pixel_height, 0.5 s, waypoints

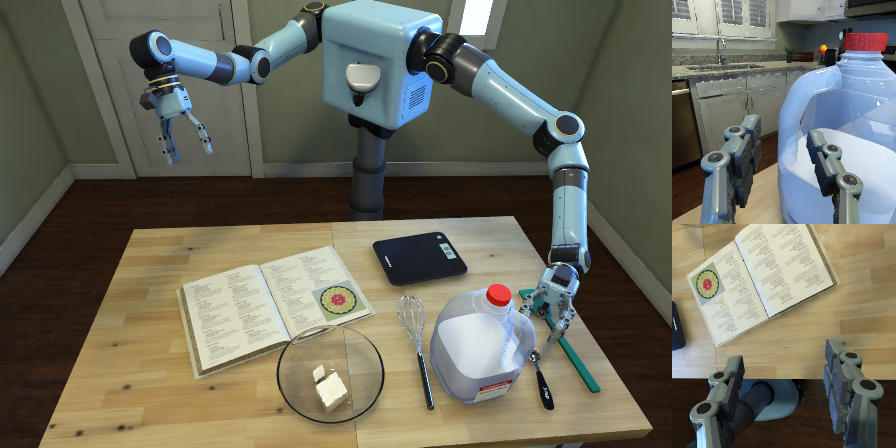R -318 498 837, 27 90 -33, -96 28 -3, 70. L 400 641 485, -60 -2 -80, -80 1 60, 43. Camera 804, 2 64 77, 100 -3 0

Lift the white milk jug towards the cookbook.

R191158297 L537328153500500500500
